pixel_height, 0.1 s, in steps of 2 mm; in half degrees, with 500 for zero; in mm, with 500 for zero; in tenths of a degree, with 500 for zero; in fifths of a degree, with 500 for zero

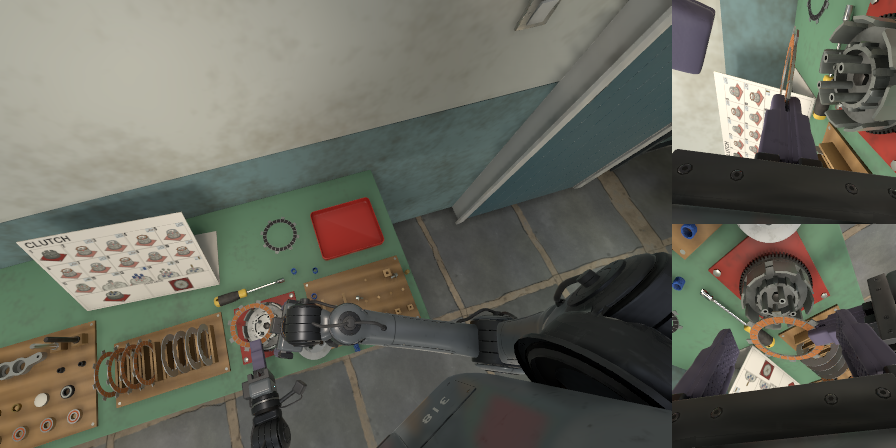R -127 793 29, -33 94 -1, -10 -5 -99, 94. L -206 851 -9, -31 25 92, 1 97 -26, 2. Base. Head -39 69. Camera 1774, 0 93 36, 100 0 0

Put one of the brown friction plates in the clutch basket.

R283329491500500500500 L263344449508501493498 B500500500
